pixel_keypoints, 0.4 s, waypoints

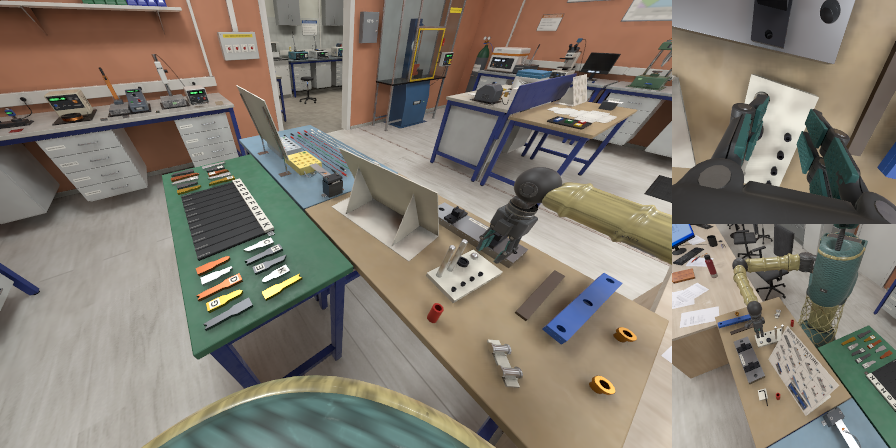R 488 80 695, 1 75 66, 49 57 -66, 47. Base. Camera 608, 0 -76 -65

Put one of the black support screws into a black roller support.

R667516476638548479658571476 B500500500
